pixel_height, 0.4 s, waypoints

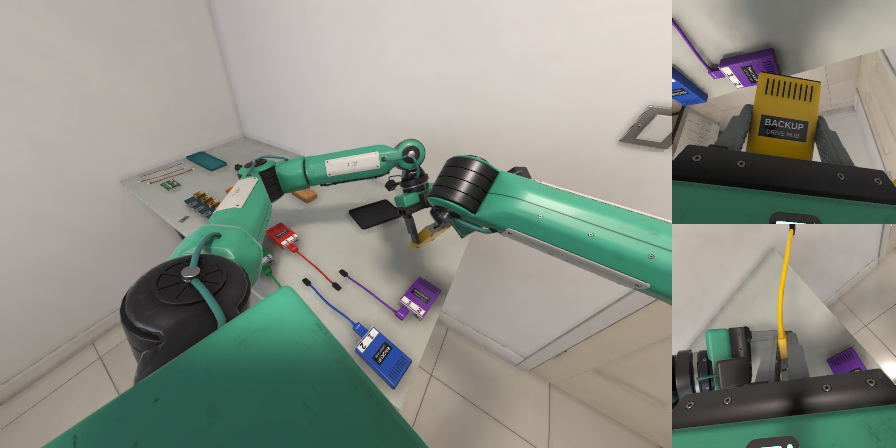R 267 325 393, 42 72 56, 43 39 -82, 9. L 242 409 425, 33 83 -46, 90 -13 41, 70. Camera 576, 0 66 75, 100 0 0

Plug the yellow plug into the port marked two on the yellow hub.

R450218240500500500491 L427232168500500500490
